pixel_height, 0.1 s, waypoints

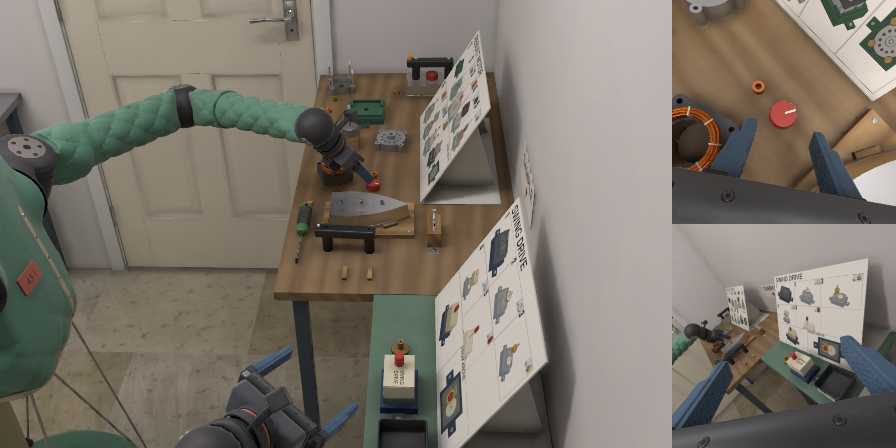R -70 833 758, 58 22 78, 73 27 -63, 110. L 6 1089 1668, 48 82 31, 54 0 -84, 54. Base. Camera 1151, -3 60 80, 100 5 0

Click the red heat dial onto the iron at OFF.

R315382318500500500500 L362174052500500501500 B500500500
